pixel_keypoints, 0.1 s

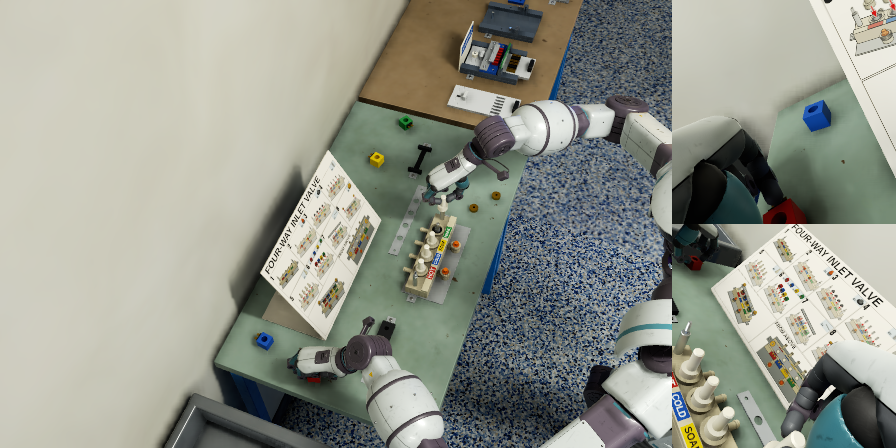R 293 -63 2008, 1 55 83, -98 16 -10, 1, tips 24 42 133, 27 72 135, 9 55 79. L -60 390 1881, -10 56 82, 99 13 4, 17, tips 24 -32 134, 26 -83 135, 8 -56 79. Base. Camera 1772, -7 -57 -82

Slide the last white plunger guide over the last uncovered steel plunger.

R606437501603477500599477500t501505498i501495498m500500500 L480695500480724500472723500t500495498i501507498m500501501
